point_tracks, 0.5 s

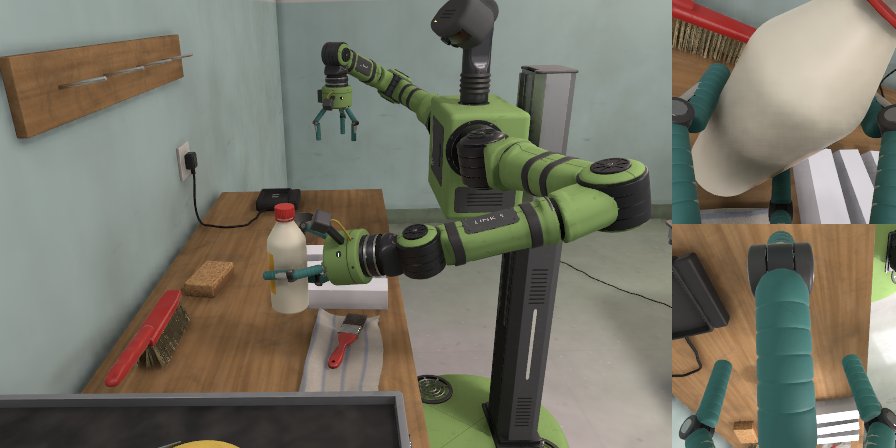R 7 -243 1541, 3 93 37, 96 -13 26, 102. L -87 62 869, -91 10 40, -2 -98 19, 81. Camera 519, -3 -93 -36
0: (336.2, 94.6, 1.497)
1: (316.8, 139.5, 1.525)
2: (357.7, 135.5, 1.557)
10: (349.8, 256.2, 0.821)
11: (280.7, 230.8, 0.878)
12: (280.9, 293.2, 0.859)

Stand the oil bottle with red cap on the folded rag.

0: (336.2, 94.5, 1.497)
1: (316.7, 139.4, 1.525)
2: (357.7, 135.4, 1.557)
10: (402.0, 310.1, 0.735)
11: (322.6, 283.7, 0.793)
12: (323.1, 340.8, 0.778)
